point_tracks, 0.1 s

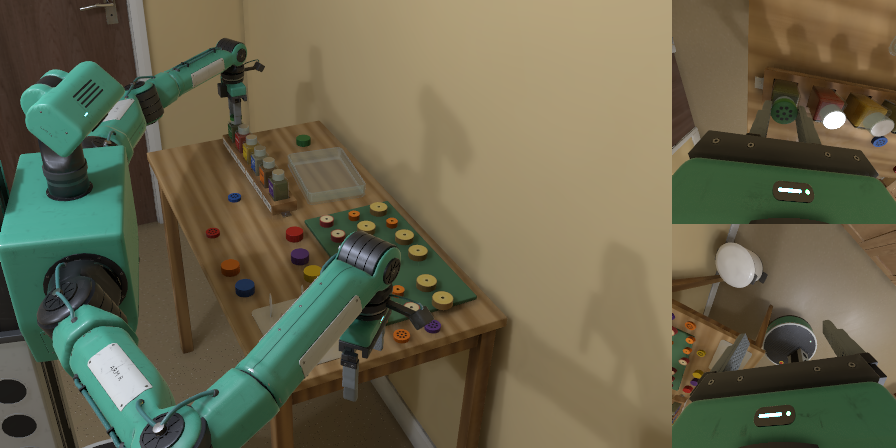R 45 225 1237, -1 83 56, -37 51 -77, 110. L -306 -326 2385, -1 82 57, 40 52 -75, 36. Base. Camera 1154, 1 -83 -55
0: (365.8, 307.1, 1.170)
1: (376.9, 339.9, 1.287)
2: (348.6, 393.8, 1.186)
10: (232.0, 79.4, 2.317)
11: (237.3, 119.9, 2.364)
12: (231.7, 112.2, 2.406)
base: (0.000, 0.000, 0.000)

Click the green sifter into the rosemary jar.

0: (366.0, 304.8, 1.172)
1: (377.1, 338.0, 1.289)
2: (348.8, 391.5, 1.188)
10: (233.0, 77.3, 2.315)
11: (237.2, 117.1, 2.366)
12: (232.8, 111.1, 2.399)
